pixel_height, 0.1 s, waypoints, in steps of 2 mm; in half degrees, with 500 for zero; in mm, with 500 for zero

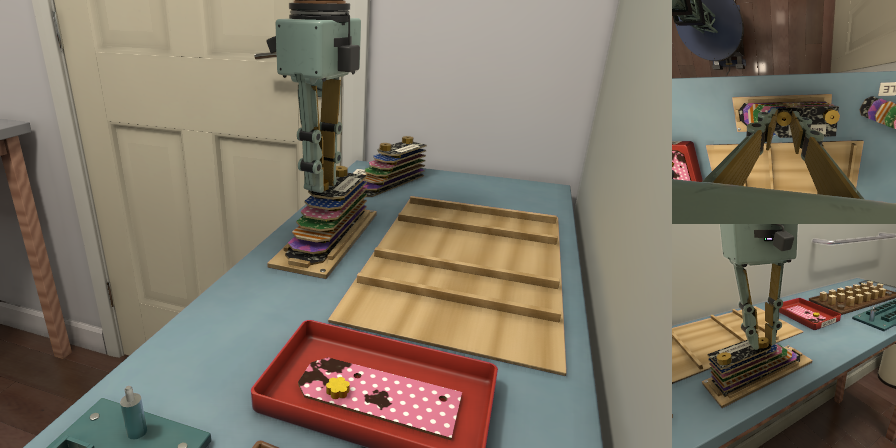R -24 272 814, 0 100 0, 51 0 86, 27. Camera 1302, 0 41 91, 100 -1 0

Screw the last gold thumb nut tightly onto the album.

R319172516500542500491
